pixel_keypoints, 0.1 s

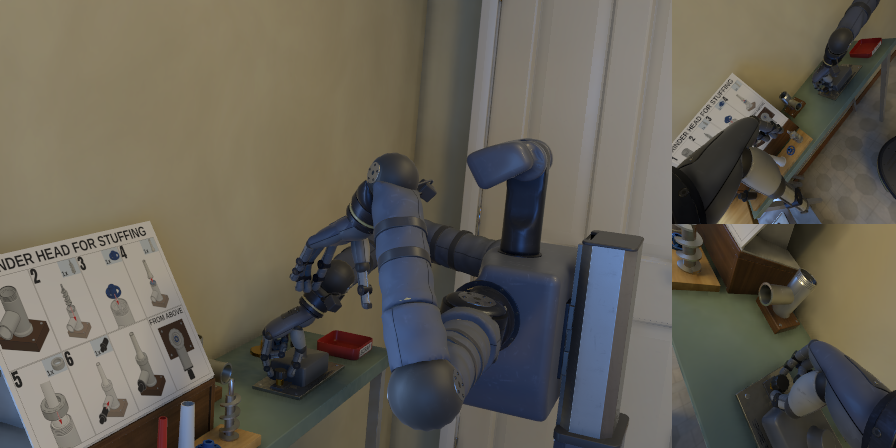R -112 298 1728, -6 98 18, -99 -4 -14, 13, tips 16 27 124, 16 67 125, 6 43 69, -9 40 61, -21 40 55. L 4 106 1321, -7 98 19, 71 18 -68, 96, tips 15 12 123, 21 -106 124, 4 -106 125, -13 -107 122, -28 -104 102. Base. Camera 669, 7 -98 -19

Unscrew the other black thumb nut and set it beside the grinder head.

R446631500449718495437715504t500500500i500499500m500500500r500500500l500500500 L507487500
